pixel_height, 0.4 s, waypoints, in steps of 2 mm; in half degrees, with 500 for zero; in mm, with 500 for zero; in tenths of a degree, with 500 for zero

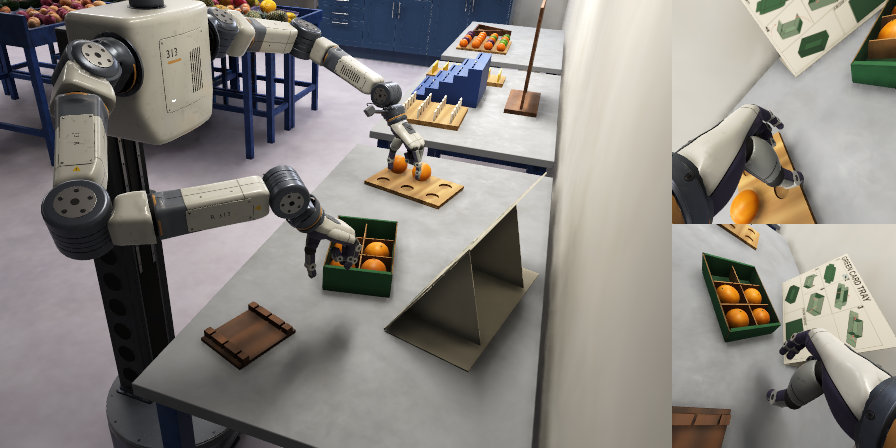R 11 621 911, 0 100 0, 85 0 53, 60, tips 15 9 124, 23 84 125, 6 84 125, -10 41 66, -22 39 60. L 224 661 1472, -5 100 -4, -77 -1 64, 53, tips 15 0 124, 15 -93 125, 6 -43 74, -10 -40 66, -21 -39 60. Base. Camera 1624, 2 50 87, 100 -4 0

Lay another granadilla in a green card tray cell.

R329265501500500500499t500500500i500500500m500500500r500500500l501501500 L422156472505488496501t500500500i500500500m500500500r500500500l501499500 B500500500
